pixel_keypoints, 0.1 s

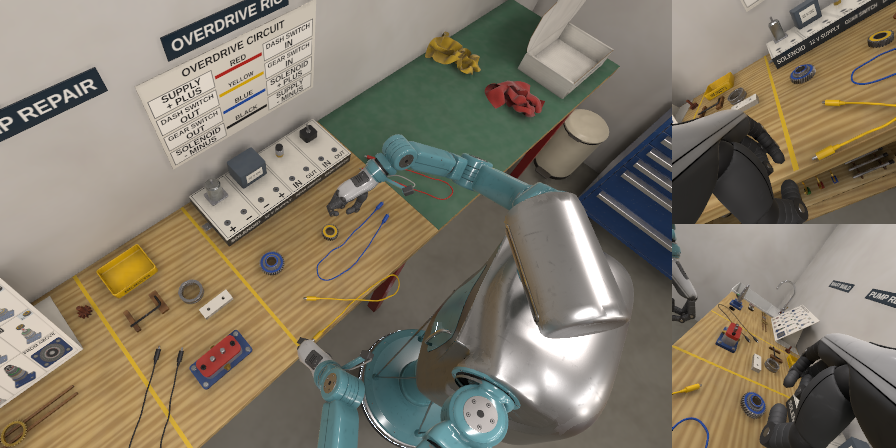R 13 -24 1074, -33 66 68, -83 14 -54, 13, tips 17 27 106, 18 67 108, 6 43 75. L -46 334 1032, 8 35 93, 80 54 -27, 13, tips 17 -27 106, 18 -67 108, 6 -43 74. Base. Camera 1141, 8 -47 -88

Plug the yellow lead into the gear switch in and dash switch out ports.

R519445502509490507496493502t500500500i500500500m500500500 L482671519487693511476677513t500500500i500500500m500500500
